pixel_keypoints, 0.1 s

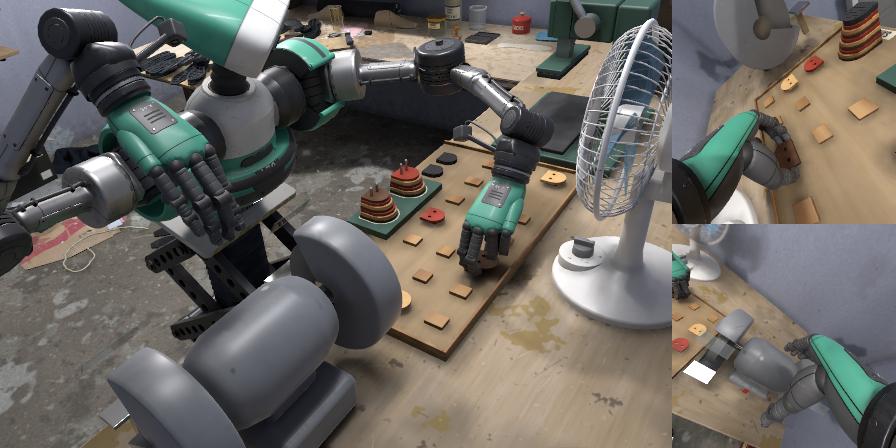R -158 -17 666, 10 82 57, 78 29 -55, 96, tips 15 -12 123, 21 106 124, 4 106 125, -13 107 122, -28 104 102. L 237 56 948, 9 82 56, 62 -49 62, 41, tips 15 -16 125, 24 -72 126, 7 -73 126, -10 -40 66, -22 -39 59. Base. Camera 637, -11 -82 -57

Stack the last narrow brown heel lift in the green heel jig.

R336333500 L646456499649538494636559504t501485497i499506498m499506497r500500497l501500497 B500500500
